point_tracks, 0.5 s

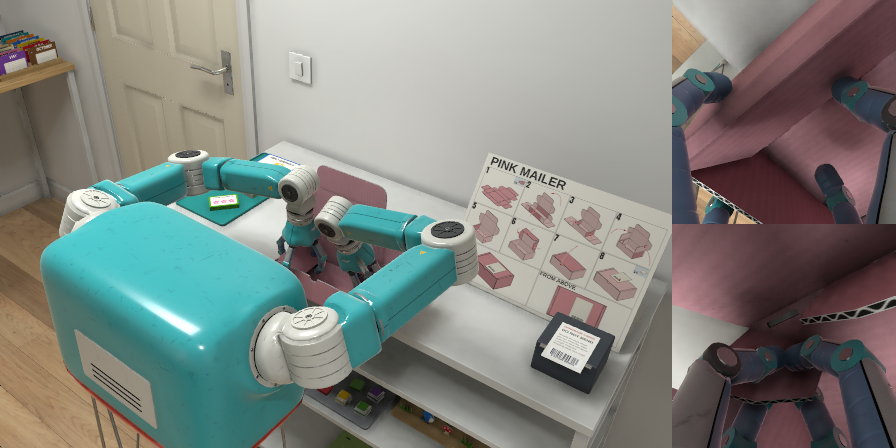R 74 128 1469, 35 66 67, -86 -6 50, 0, tips 0 -7 121, 9 0 119, 0 6 122, -6 0 122. L -77 91 1491, 0 81 59, 53 -50 69, 83, tips 0 46 123, 49 0 123, 0 -50 123, -40 0 123. Base. Camera 968, 1 -83 -56
0: (350.0, 245.8, 1.390)
1: (371.5, 279.9, 1.464)
2: (363.6, 279.0, 1.475)
3: (0.000, -0.007, 0.121)
4: (0.009, 0.000, 0.119)
5: (0.000, 0.006, 0.122)
6: (-0.006, 0.000, 0.122)
10: (299.7, 220.2, 1.421)
11: (313.8, 250.7, 1.527)
12: (288.7, 274.8, 1.456)
13: (0.000, 0.046, 0.123)
14: (0.049, 0.000, 0.123)
15: (0.000, -0.050, 0.123)
16: (-0.040, 0.000, 0.123)
base: (0.000, 0.000, 0.000)

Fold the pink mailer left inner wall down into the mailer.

0: (348.9, 251.6, 1.396)
1: (369.4, 286.5, 1.469)
2: (361.6, 285.5, 1.479)
3: (0.000, 0.017, 0.102)
4: (-0.017, 0.000, 0.097)
5: (0.000, -0.028, 0.089)
6: (0.028, 0.000, 0.089)
10: (294.1, 221.4, 1.426)
11: (302.3, 258.8, 1.512)
12: (288.1, 270.4, 1.475)
13: (0.000, 0.027, 0.120)
14: (0.020, 0.000, 0.118)
15: (0.000, -0.019, 0.118)
16: (-0.020, 0.000, 0.119)
